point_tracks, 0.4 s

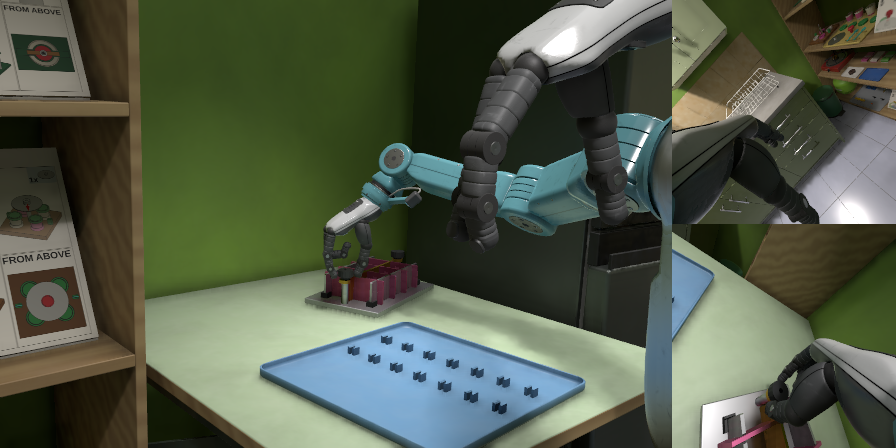R 17 87 1321, -3 98 18, -98 1 -19, 18, tips 14 23 124, 17 68 126, 7 43 72. L 118 -7 398, -2 98 18, 84 -8 54, 96, tips 15 12 123, 21 -106 124, 4 -106 125. Base. Camera 400, 3 -98 -18
0: (345.9, 206.1, 1.300)
1: (353.9, 269.6, 1.325)
2: (334.1, 270.0, 1.318)
3: (0.014, 0.023, 0.124)
4: (0.017, 0.068, 0.126)
5: (0.007, 0.043, 0.072)
10: (563.1, -11.8, 0.376)
11: (611.2, 204.4, 0.429)
12: (470.2, 219.6, 0.367)
13: (0.015, 0.012, 0.123)
14: (0.021, -0.106, 0.124)
15: (0.004, -0.106, 0.125)
base: (0.000, 0.000, 0.000)

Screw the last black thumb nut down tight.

0: (345.9, 205.9, 1.300)
1: (349.9, 269.5, 1.323)
2: (338.3, 269.8, 1.319)
3: (0.001, 0.035, 0.125)
4: (0.030, 0.057, 0.125)
5: (0.007, 0.043, 0.071)
